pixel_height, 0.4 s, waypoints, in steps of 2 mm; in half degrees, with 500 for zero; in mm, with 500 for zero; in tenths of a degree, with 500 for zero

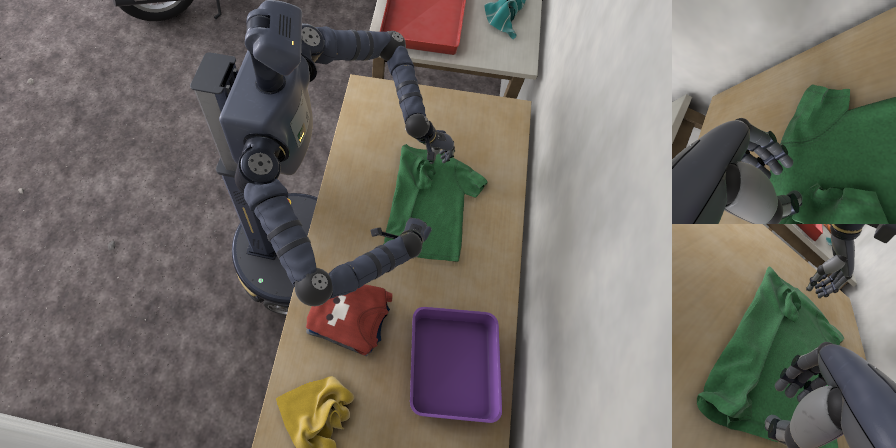R 196 1525 712, 2 100 3, 37 -3 93, 28, tips 15 25 124, 21 68 125, 4 69 126, -13 69 122, -28 71 109. L 312 1524 1009, -6 100 -1, -97 -6 -23, 26, tips 15 -26 124, 21 -67 125, 4 -68 125, -13 -68 122, -28 -69 109. Base. Camera 2382, -2 89 45, 100 2 0

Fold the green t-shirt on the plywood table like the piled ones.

R424238440500552500501t500500500i500500500m500500500r500499500l500500500 L454157442500544495501t500500500i500500500m500500500r500500500l500500500 B500500500
